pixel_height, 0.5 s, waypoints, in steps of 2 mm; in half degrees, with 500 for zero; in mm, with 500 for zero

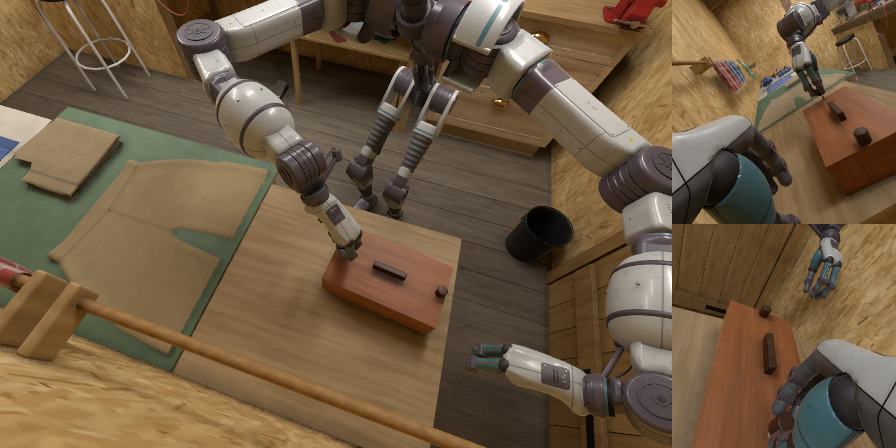R 30 745 352, 0 100 0, 64 0 -77, 17, tips 21 38 153, 33 75 154, 8 76 154. L 334 712 61, -24 97 9, 92 26 -29, 35, tips 21 -30 154, 30 -85 155, 6 -86 155. Camera 1690, 2 88 48, 100 -2 0

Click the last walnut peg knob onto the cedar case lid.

R340243470500500500485t500508497i500497499m500496499 L488364489500499500499t500500500i500500500m500500500
